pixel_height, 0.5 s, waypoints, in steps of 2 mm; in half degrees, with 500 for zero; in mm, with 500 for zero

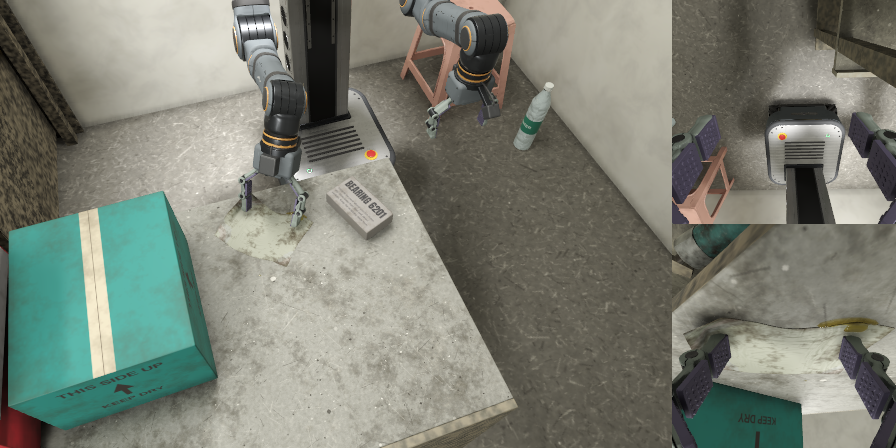R -125 800 542, -17 86 -48, 94 0 -34, 96. L 261 762 739, 0 100 0, -95 0 -32, 106. Camera 1590, 1 84 55, 100 -1 0

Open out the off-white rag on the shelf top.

R270214393501500500499 L455128414
